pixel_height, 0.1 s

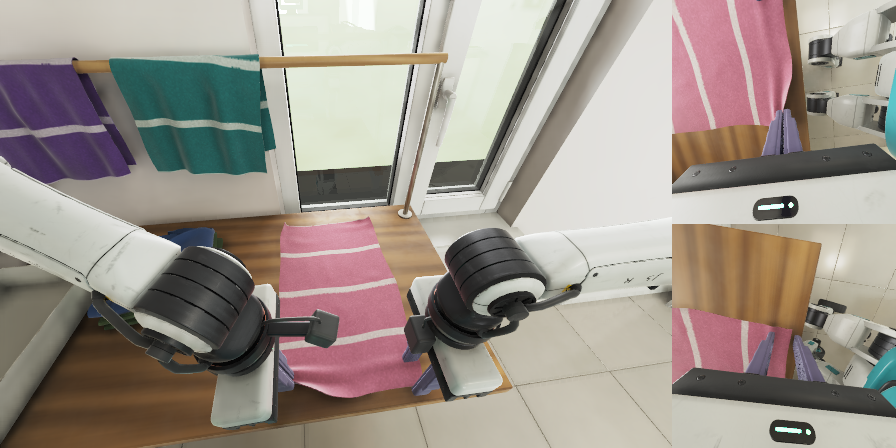R 126 440 141, -4 100 1, 12 1 -99, 35. L -77 423 125, 9 99 8, 13 7 -99, 2. Base. Head 0 42. Camera 467, 0 67 74, 100 0 0

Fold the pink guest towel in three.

R414372020500500500500 L283379044500500500498 B500500500 E499500
